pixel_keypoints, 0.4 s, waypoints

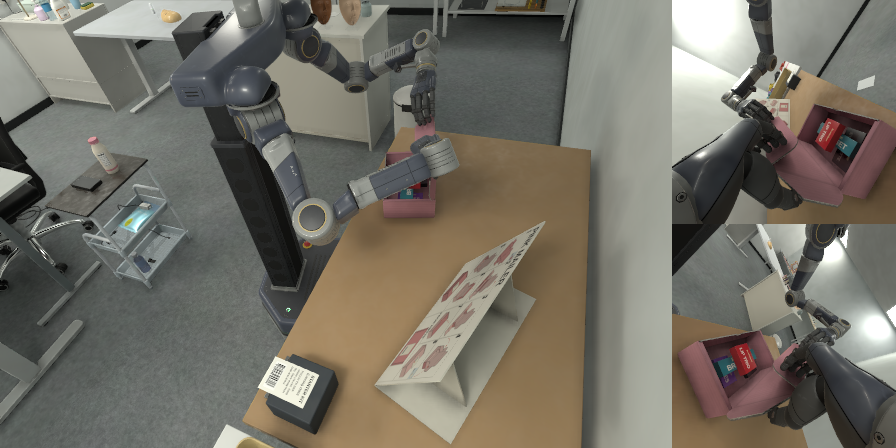R 253 -159 1084, 40 33 85, -36 -80 48, 59, tips 13 12 124, 21 83 125, 4 90 125, -13 87 122, -27 86 110. L 283 -335 1244, 33 89 33, 51 -46 73, 71, tips 12 -3 124, 21 -86 125, 4 -91 125, -12 -88 121, -28 -90 108. Base. Camera 1694, -13 -68 -72

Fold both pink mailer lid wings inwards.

R573379513588422516585399500t502515498i500488499m500484500r500485500l500488500 L572289500586340497584347502t503481500i500511500m500506500r499505500l500506501 B500500500
